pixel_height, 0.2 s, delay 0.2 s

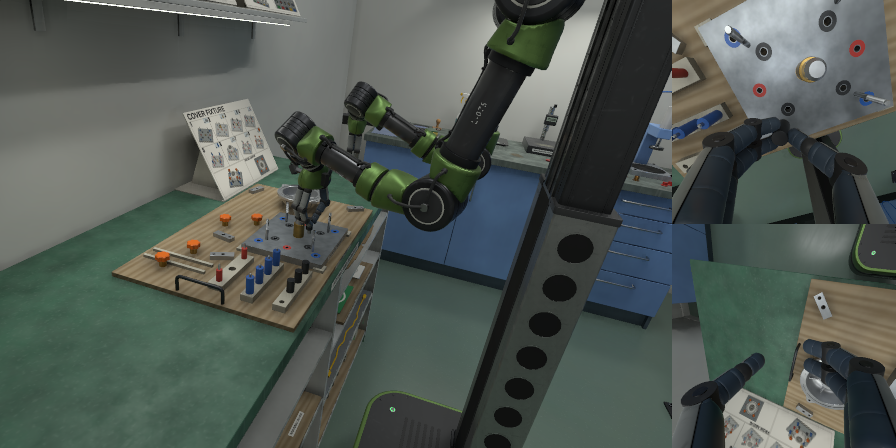R 98 356 1358, 2 94 34, -5 34 -94, 42, tips 0 -30 145, 12 29 147, -12 29 147. L -11 445 988, 0 100 -1, 71 1 70, 7, tips 0 12 144, 12 -13 145, -12 -12 146. Base. Camera 560, 5 41 91, 99 -12 0

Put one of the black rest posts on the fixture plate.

R352151204500500500501t500500500i500501500m500501500 L309230079501506500493t500488495i500510496m500512495 B500500500
